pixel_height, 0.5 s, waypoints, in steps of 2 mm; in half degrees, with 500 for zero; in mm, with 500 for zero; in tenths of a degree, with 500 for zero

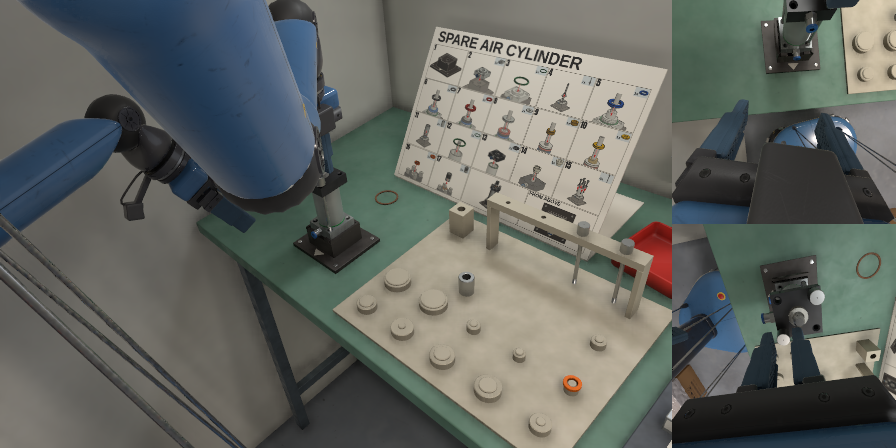R -99 446 716, 0 100 1, 73 0 68, 21. L -237 476 679, 45 86 22, 45 0 -89, 80. Base. Camera 1431, -10 61 78, 99 15 0

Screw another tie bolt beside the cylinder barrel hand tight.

R316167493500370500500 L234207477 B500500500
